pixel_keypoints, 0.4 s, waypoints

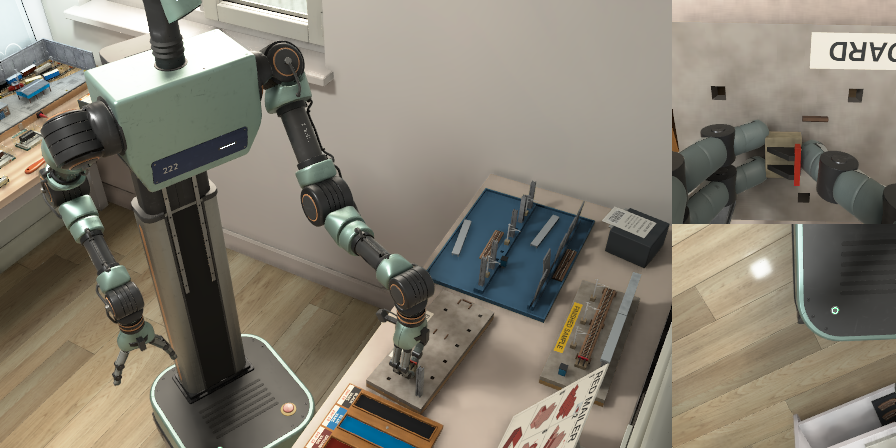R -481 356 1901, 4 77 64, 81 -40 43, 126, tips 0 -75 146, 12 74 147, -12 74 147. L 164 310 1665, 5 78 62, 62 -52 59, 15, tips 0 16 145, 12 -17 147, -12 -16 146. Base. Camera 2139, -4 -77 -64

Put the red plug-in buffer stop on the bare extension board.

R299662500282731500335689500 L572655503575707500569715505t500493497i500507498m500507497 B500500500
